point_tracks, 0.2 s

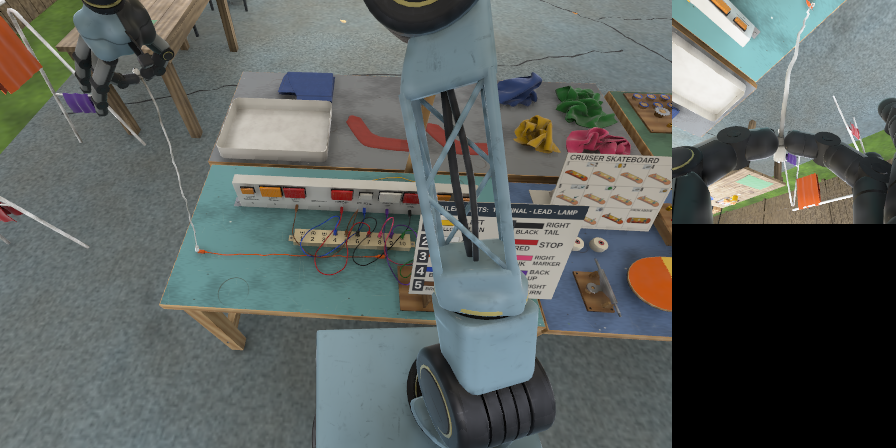R -409 -302 664, -25 28 93, -76 53 -37, 4, tips 0 -17 158, 30 95 176, 0 10 161, -30 94 176. Base. Head -2 57. Camera 1910, 0 -55 -84
0: (117.0, 29.2, 0.553)
1: (144.7, 75.9, 0.669)
2: (133.3, 80.1, 0.660)
3: (0.000, -0.017, 0.158)
4: (0.030, 0.095, 0.176)
5: (0.000, 0.010, 0.161)
6: (-0.030, 0.094, 0.176)
base: (0.000, 0.000, 0.000)
head: (-0.027, 0.988)

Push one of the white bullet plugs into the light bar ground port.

0: (131.8, 5.7, 0.517)
1: (159.3, 59.9, 0.632)
2: (149.2, 63.1, 0.625)
3: (0.000, -0.007, 0.153)
4: (0.030, 0.095, 0.175)
5: (0.000, -0.006, 0.151)
head: (-0.029, 0.987)
